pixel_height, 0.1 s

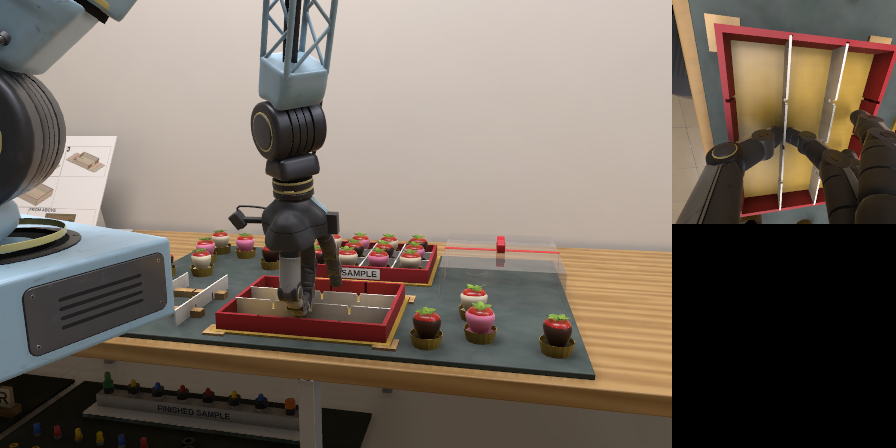R -58 312 886, 3 99 16, 24 -16 96, 0, tips 0 -12 174, 30 95 176, 0 8 178, -30 95 176. Camera 353, 0 21 98, 100 2 0

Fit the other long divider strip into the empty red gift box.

R302303037t500501500i500500499m500499500r500501500
